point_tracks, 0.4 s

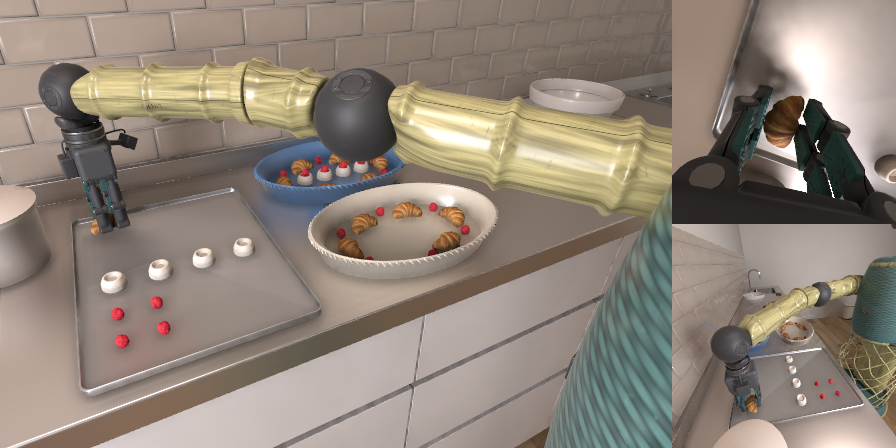R -423 -16 841, 1 85 53, 60 42 -69, 36. Base. Camera 475, 1 -85 -53
0: (90.1, 154.8, 0.778)
1: (105.2, 208.6, 0.861)
2: (112.8, 220.8, 0.822)
base: (0.000, 0.000, 0.000)

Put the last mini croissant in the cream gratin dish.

0: (102.6, 132.3, 0.751)
1: (112.7, 191.2, 0.829)
2: (128.8, 200.5, 0.799)
